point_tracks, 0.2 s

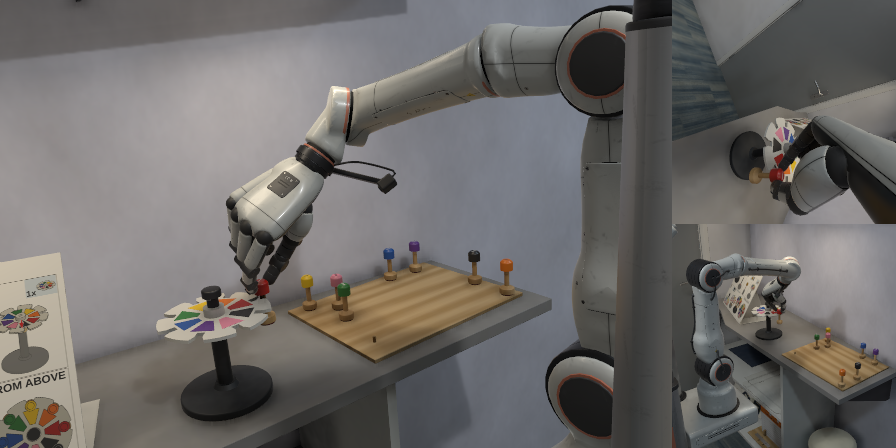R -119 88 884, -28 81 51, -60 27 -75, 7, tips 21 47 176, 22 87 178, 10 64 89, -14 61 80, -31 60 72. Base. Camera 469, -10 -96 -26
0: (277.7, 216.8, 0.822)
1: (266.4, 275.3, 0.894)
2: (254.6, 281.0, 0.874)
3: (0.021, 0.047, 0.176)
4: (0.022, 0.087, 0.178)
5: (0.010, 0.064, 0.089)
6: (-0.014, 0.061, 0.080)
7: (-0.031, 0.060, 0.072)
base: (0.000, 0.000, 0.000)

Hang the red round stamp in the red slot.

0: (269.9, 219.7, 0.813)
1: (257.6, 279.3, 0.882)
2: (248.5, 283.7, 0.867)
3: (0.022, 0.061, 0.172)
4: (0.024, 0.075, 0.174)
6: (-0.014, 0.060, 0.080)
